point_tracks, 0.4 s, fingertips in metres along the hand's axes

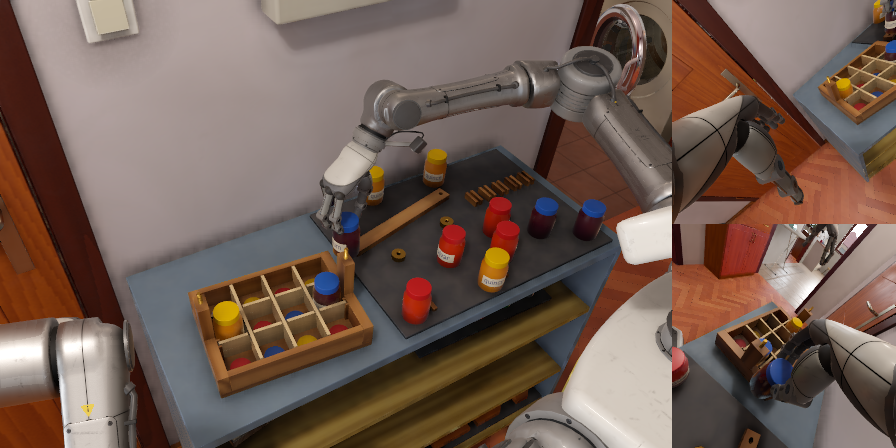R 22 -9 1140, -1 74 67, -75 44 -50, 39, tips 14 24 134, 26 78 135, 7 79 135, -11 47 60. L -327 208 770, -2 74 68, 35 64 -69, 104, tips 9 10 133, 25 -112 135, 7 -113 135, -11 -113 131. Base. Camera 944, 2 -74 -68
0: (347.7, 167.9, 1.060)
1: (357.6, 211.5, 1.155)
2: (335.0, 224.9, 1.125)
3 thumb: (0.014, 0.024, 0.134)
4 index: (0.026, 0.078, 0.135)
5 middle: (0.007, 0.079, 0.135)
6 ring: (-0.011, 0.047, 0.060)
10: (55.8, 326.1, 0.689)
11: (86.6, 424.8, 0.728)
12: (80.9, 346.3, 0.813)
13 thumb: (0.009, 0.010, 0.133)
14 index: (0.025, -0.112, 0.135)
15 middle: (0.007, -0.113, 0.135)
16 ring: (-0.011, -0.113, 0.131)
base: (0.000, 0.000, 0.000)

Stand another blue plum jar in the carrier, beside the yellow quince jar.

0: (291.4, 175.9, 1.041)
1: (304.2, 222.6, 1.129)
2: (282.8, 229.3, 1.115)
3 thumb: (0.016, 0.055, 0.124)
4 index: (0.024, 0.062, 0.131)
5 middle: (0.006, 0.064, 0.130)
6 ring: (-0.011, 0.046, 0.061)
10: (55.8, 326.1, 0.689)
11: (86.7, 424.8, 0.727)
12: (81.0, 346.3, 0.812)
